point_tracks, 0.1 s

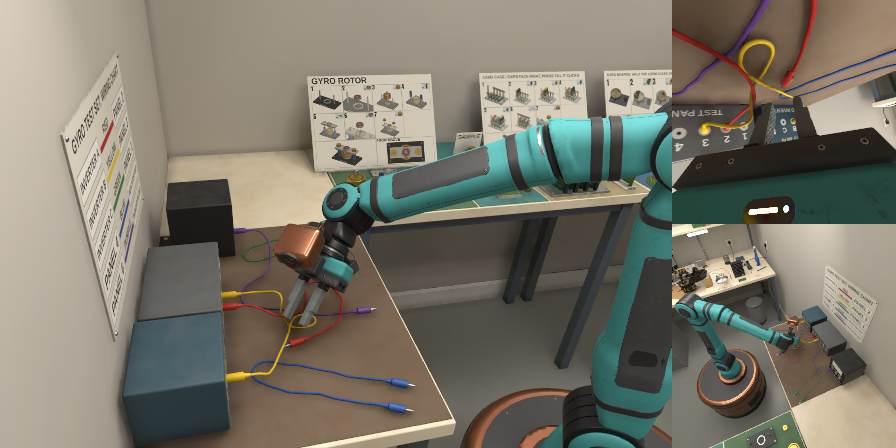R -71 168 900, -43 88 -20, 83 31 -46, 26. Base. Camera 663, 4 -86 -51
0: (325.1, 256.3, 0.924)
1: (286.5, 309.7, 0.911)
2: (306.5, 319.6, 0.890)
base: (0.000, 0.000, 0.000)

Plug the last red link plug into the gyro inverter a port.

0: (326.1, 256.7, 0.923)
1: (287.1, 309.8, 0.911)
2: (306.9, 319.9, 0.890)
